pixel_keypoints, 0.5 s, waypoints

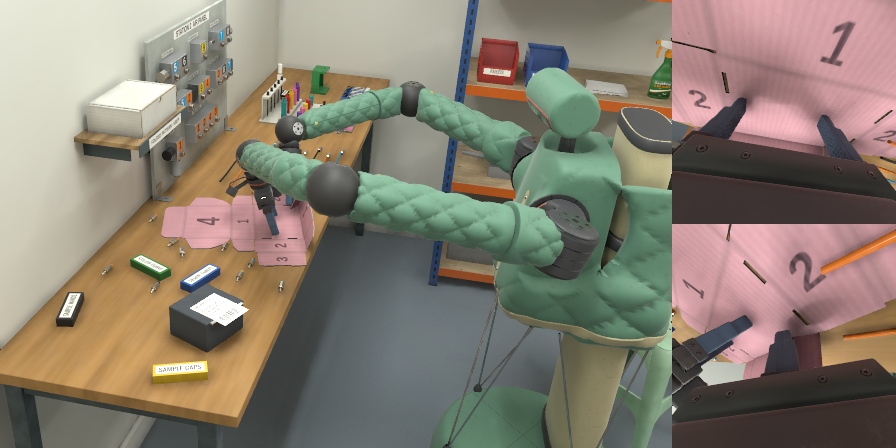R -135 -68 2179, 0 100 -3, 43 3 90, 0. L -175 -7 2086, 24 84 48, -11 -47 88, 100. Base. Camera 990, 6 -88 -46

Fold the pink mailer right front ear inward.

R458409498458469498459469499 L426444503438484504439516501 B500500500
